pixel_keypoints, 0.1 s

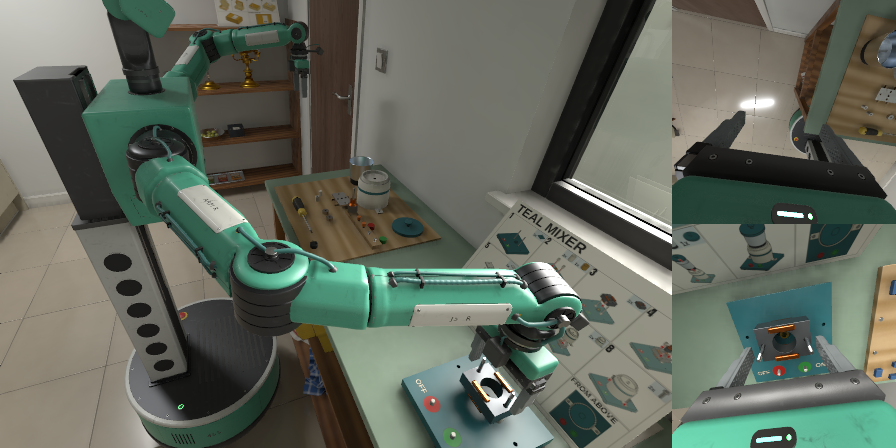R 278 271 583, -4 82 57, 35 54 -76, 92. L -146 -547 1374, -3 82 57, 35 54 -77, 110. Base. Camera 647, 3 -82 -57

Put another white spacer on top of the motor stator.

R685631468638664474686748469 L463252500468306500460295500 B500500500
